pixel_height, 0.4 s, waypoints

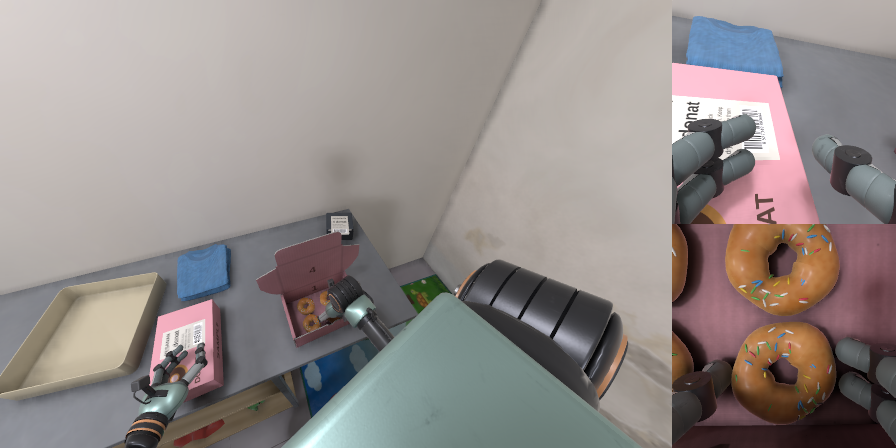R 10 752 330, -9 97 21, 90 -1 44, 63, tips 0 -40 146, 12 39 147, -12 41 146. L -369 645 182, -9 35 93, 96 -21 17, 34, tips 0 26 146, 12 -25 147, -12 -25 146. Base. Head -38 45. Camera 773, 1 70 71, 100 -1 0

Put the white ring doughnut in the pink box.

R335312026500500500499t500500500i500500500m500499501 L189351129500500500499t500500500i500500500m500500500 B500500500 E501500
